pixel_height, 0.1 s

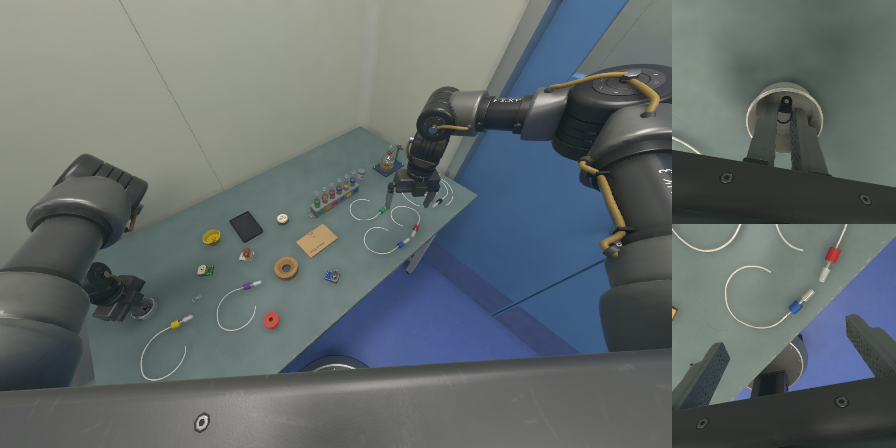R 221 517 468, 0 100 0, 100 0 5, 110. L -580 697 205, 0 100 0, 4 0 100, 14. Base. Camera 714, 0 80 60, 100 0 0

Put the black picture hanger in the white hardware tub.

R406203198 L144307018500500500515 B500500500
